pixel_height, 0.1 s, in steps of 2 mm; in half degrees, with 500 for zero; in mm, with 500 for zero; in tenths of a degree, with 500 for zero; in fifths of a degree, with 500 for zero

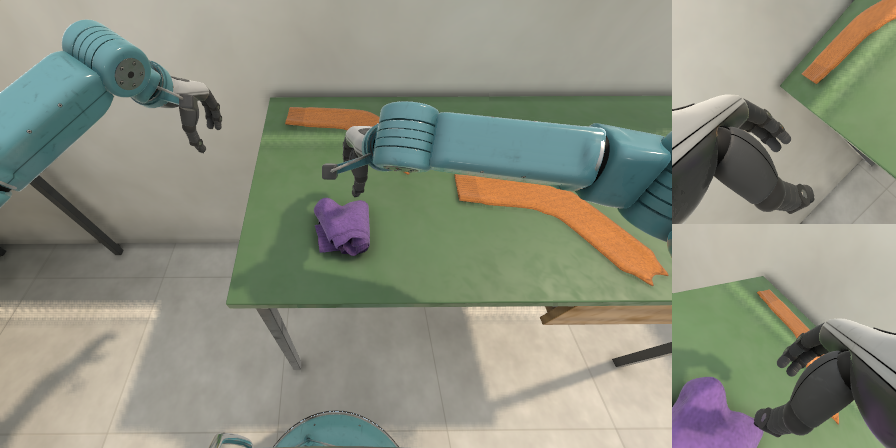R 33 401 399, -10 99 10, -13 -12 98, 54, tips 15 12 124, 21 81 125, 4 81 126. L -254 377 489, 0 100 2, -14 2 -99, 54, tips 15 -12 124, 21 -81 125, 4 -82 125. Base. Head 0 54. Camera 1287, 0 81 58, 100 0 0

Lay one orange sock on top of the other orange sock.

R351170445496528498501t500500500i500501500m500500500 L217127453500498500501t500500500i500500500m500500500 B500500500
